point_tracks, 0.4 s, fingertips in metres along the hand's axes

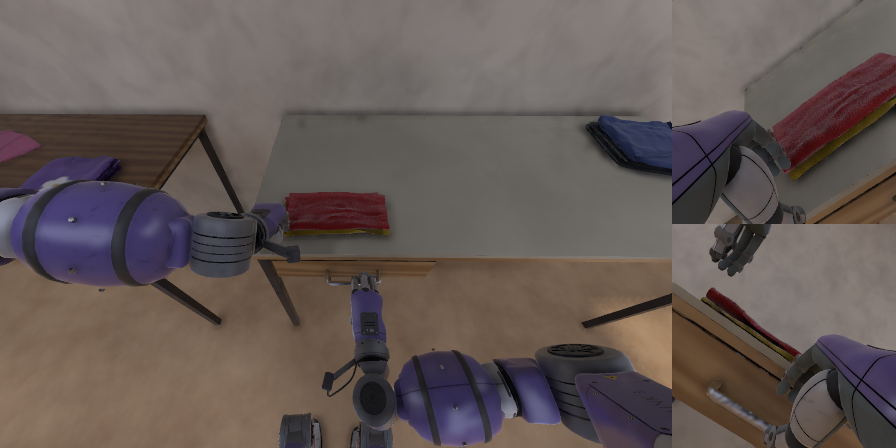R 51 164 548, 0 -12 99, 0 -99 -12, 36, tips 15 21 125, 21 72 125, 4 72 125, -13 73 121. L -121 33 499, 0 51 86, -2 86 -51, 42, tips 15 -18 124, 21 -75 125, 4 -75 125, -13 -76 122. Base. Head 0 52. Camera 1264, 0 -62 -78
0: (361.8, 316.1, 0.428)
1: (355.9, 301.0, 0.551)
2: (356.2, 279.1, 0.544)
3 thumb: (0.015, 0.021, 0.125)
4 index: (0.021, 0.072, 0.125)
5 middle: (0.004, 0.072, 0.125)
6 ring: (-0.013, 0.073, 0.121)
10: (266.0, 207.1, 0.395)
11: (278.4, 250.6, 0.483)
12: (282.5, 225.5, 0.515)
13 thumb: (0.015, -0.018, 0.124)
14 index: (0.021, -0.075, 0.125)
15 middle: (0.004, -0.075, 0.125)
16 ring: (-0.013, -0.076, 0.122)
base: (0.000, 0.000, 0.000)
head: (0.001, 0.901)

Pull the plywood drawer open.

0: (361.2, 310.4, 0.449)
1: (355.6, 297.1, 0.571)
2: (356.0, 275.8, 0.565)
13 thumb: (0.015, -0.017, 0.124)
16 ring: (-0.013, -0.075, 0.122)
